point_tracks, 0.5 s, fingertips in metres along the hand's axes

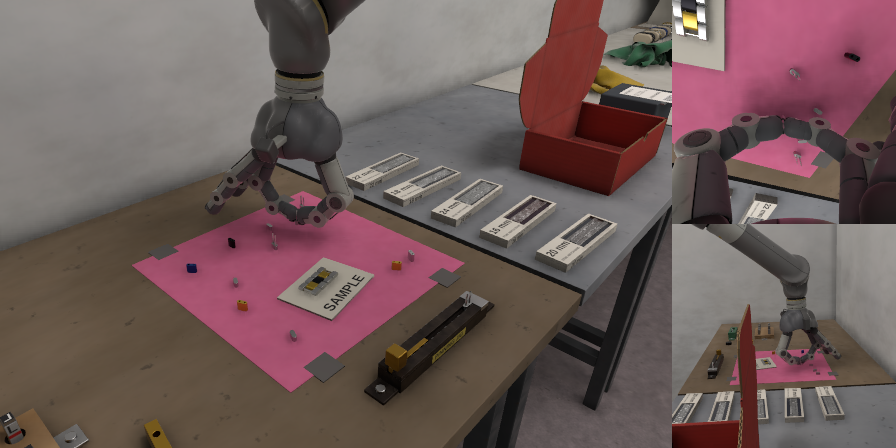R -54 -7 737, -5 86 51, -92 -24 31, 0, tips 0 -13 157, 30 116 164, 0 9 159, -30 117 164. Base. Camera 379, 0 -87 -49
0: (297.4, 136.9, 0.676)
1: (302.5, 219.7, 0.734)
2: (289.6, 216.3, 0.740)
3 thumb: (0.000, -0.013, 0.157)
4 index: (0.030, 0.116, 0.164)
5 middle: (0.000, 0.009, 0.159)
6 ring: (-0.030, 0.117, 0.164)
base: (0.000, 0.000, 0.000)

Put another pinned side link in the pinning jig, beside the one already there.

0: (296.4, 117.8, 0.663)
1: (301.9, 203.6, 0.721)
2: (288.4, 200.2, 0.727)
3 thumb: (0.000, -0.010, 0.155)
4 index: (0.030, 0.100, 0.174)
5 middle: (0.000, 0.002, 0.156)
6 ring: (-0.030, 0.103, 0.173)
